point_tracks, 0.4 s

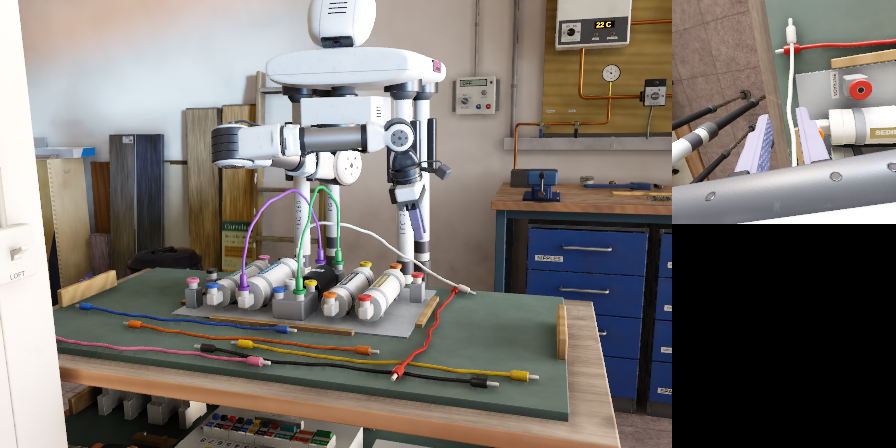R 187 16 1375, 25 92 31, -25 37 -89, 26. Base. Camera 429, -2 -98 -18
0: (407.5, 179.8, 1.338)
1: (420.1, 226.4, 1.396)
2: (417.5, 234.3, 1.355)
base: (0.000, 0.000, 0.000)

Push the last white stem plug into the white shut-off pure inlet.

0: (428.9, 204.2, 1.313)
1: (441.0, 249.6, 1.374)
2: (444.9, 257.7, 1.330)
